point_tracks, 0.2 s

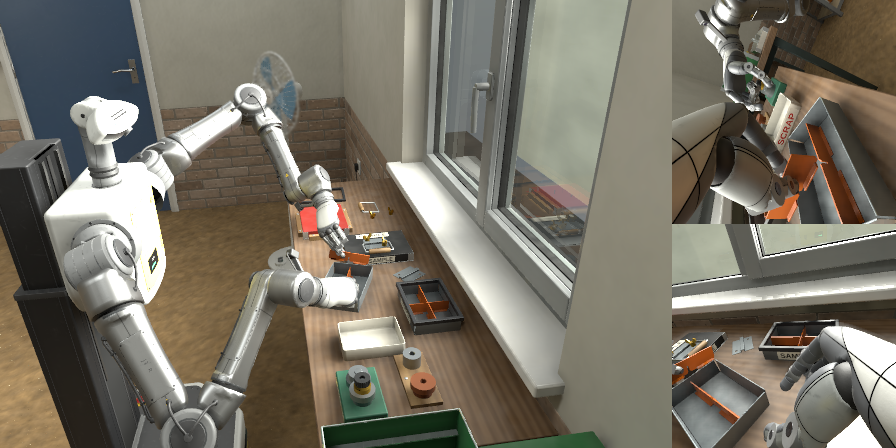R 4 175 1283, -6 32 95, 99 -8 9, 24, tips 14 22 134, 16 79 135, 7 47 80, -11 44 71. L 18 83 1486, 52 82 23, 11 -33 94, 0, tips 17 -44 133, 18 -55 135, 7 -49 68, -11 -46 61. Base. Camera 837, -4 -90 -44
0: (339.9, 283.3, 1.169)
1: (327.8, 294.4, 1.281)
2: (345.5, 292.7, 1.285)
3: (0.014, 0.022, 0.134)
4: (0.016, 0.079, 0.135)
5: (0.007, 0.047, 0.080)
6: (-0.011, 0.044, 0.071)
10: (319.2, 217.2, 1.458)
11: (341.5, 250.4, 1.495)
12: (340.8, 253.1, 1.477)
13: (0.017, -0.044, 0.133)
14: (0.018, -0.055, 0.135)
15: (0.007, -0.049, 0.068)
16: (-0.011, -0.046, 0.061)
base: (0.000, 0.000, 0.000)

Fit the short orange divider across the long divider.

0: (339.8, 283.5, 1.169)
1: (327.8, 294.6, 1.281)
2: (345.4, 292.9, 1.285)
3: (0.014, 0.023, 0.134)
4: (0.016, 0.078, 0.135)
10: (315.1, 225.0, 1.436)
11: (337.4, 259.6, 1.468)
12: (335.8, 262.5, 1.449)
13: (0.022, -0.075, 0.117)
14: (0.025, -0.024, 0.117)
16: (-0.011, -0.045, 0.061)
